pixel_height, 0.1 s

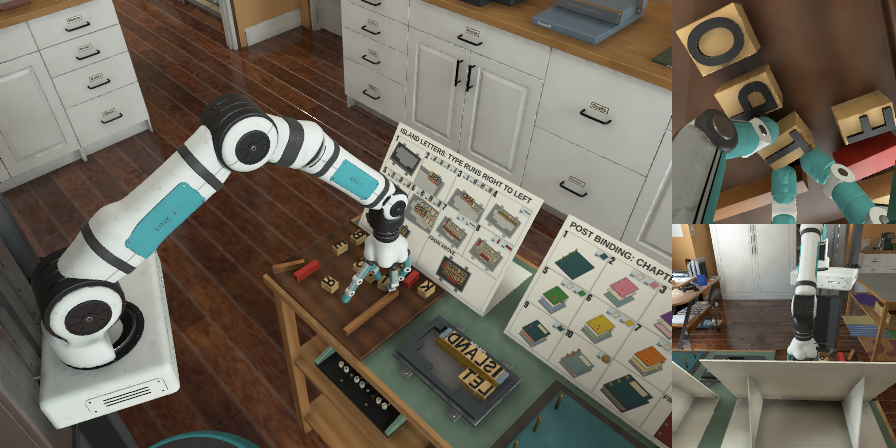R 68 1025 900, 0 100 0, 81 0 -59, 24, tips 0 -20 148, 111 -36 131, 12 16 148, -12 16 147, -113 -36 129. Base. Camera 1057, -3 68 73, 100 5 0

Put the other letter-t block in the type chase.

R385278032500500500485t500503498i500501500m499498498r501499499l502500502 B500500500
